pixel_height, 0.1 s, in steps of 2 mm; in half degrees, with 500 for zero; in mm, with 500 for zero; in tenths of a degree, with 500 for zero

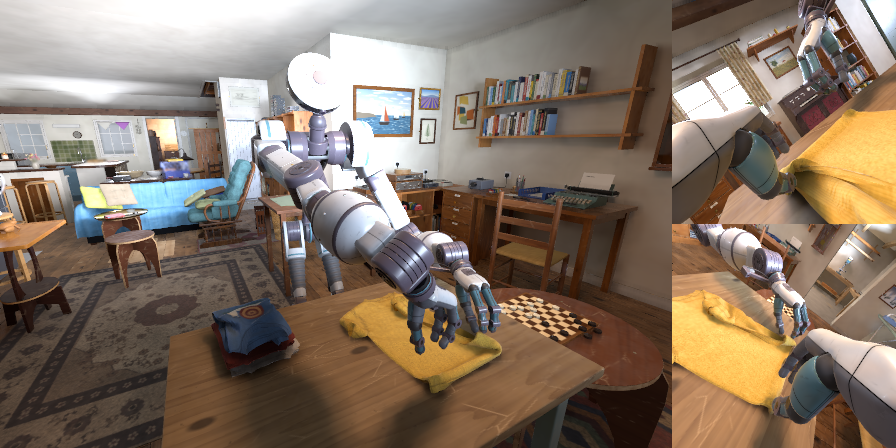R 198 428 566, -1 100 0, 85 0 52, 35, tips 21 30 153, 30 86 154, 6 86 155. L 378 485 704, 6 82 -57, -8 57 82, 37, tips 21 -30 153, 30 -87 155, 6 -87 155. Base. Camera 1308, 0 27 96, 100 2 0

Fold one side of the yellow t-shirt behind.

R428340440500500500500t500500500i500499500m500500500 L479326409t500500500i500501500m500501500 B500500500
